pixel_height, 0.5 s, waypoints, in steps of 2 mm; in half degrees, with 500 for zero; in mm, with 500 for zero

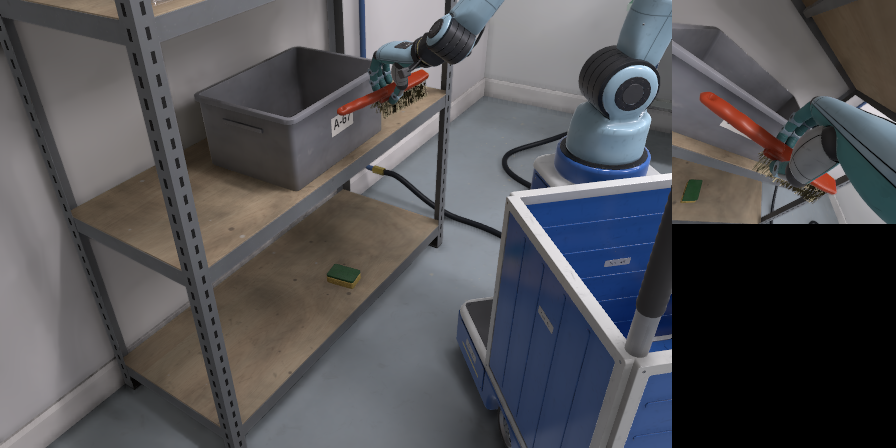R 91 552 1361, -13 92 38, -62 -37 69, 31, tips 18 30 148, 25 79 149, 5 79 149, -15 80 145, -33 76 130. Camera 1344, -3 56 83, 100 5 0

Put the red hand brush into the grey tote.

R352048442502502504485t500524493i499487496m500494498r500497499l500501500
